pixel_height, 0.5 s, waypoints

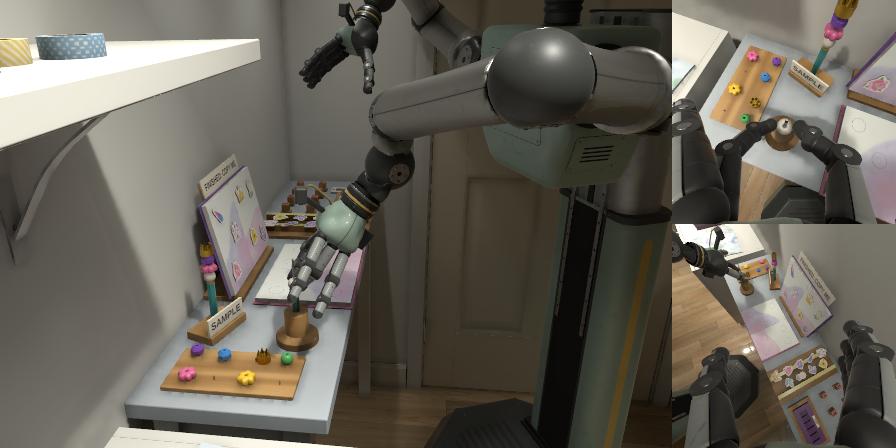R 0 147 1192, -42 73 -54, -85 -11 52, 126, tips 0 -75 145, 23 74 147, 0 74 147, -23 74 147. L -72 404 784, -64 76 -12, -16 1 99, 17, tips 0 19 145, 23 -97 134, 0 -16 147, -23 -97 134. Camera 519, -1 37 93, 100 2 0

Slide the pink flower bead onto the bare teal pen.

R337080372500500500500 L270276132501503501515t500508500i500497497m500490500r500497497
